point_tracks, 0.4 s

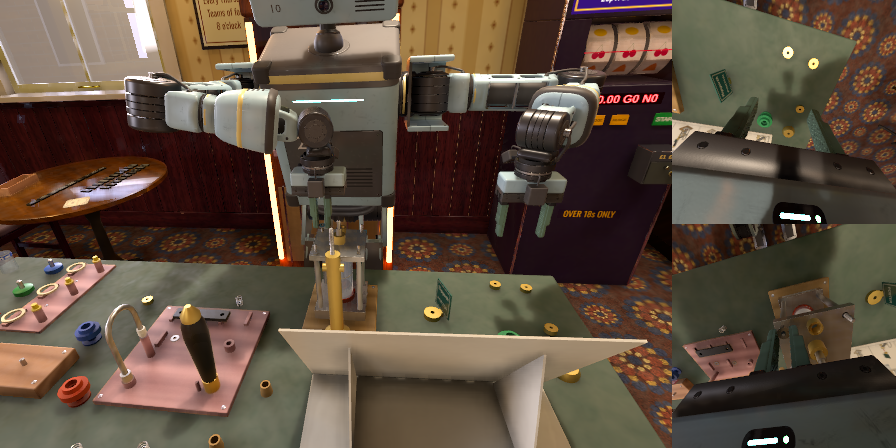R -31 -5 801, 5 88 47, 99 2 -13, 16. L 384 12 752, 5 88 47, 99 2 -13, 70. Base. Camera 1346, -5 -88 -47
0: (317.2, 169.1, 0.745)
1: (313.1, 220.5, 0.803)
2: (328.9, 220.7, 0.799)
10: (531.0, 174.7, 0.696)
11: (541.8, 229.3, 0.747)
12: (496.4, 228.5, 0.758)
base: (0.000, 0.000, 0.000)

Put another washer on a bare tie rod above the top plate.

0: (317.7, 174.9, 0.751)
1: (317.0, 225.5, 0.808)
2: (325.8, 225.6, 0.806)
10: (531.0, 174.7, 0.696)
11: (541.7, 229.3, 0.747)
12: (496.4, 228.6, 0.758)
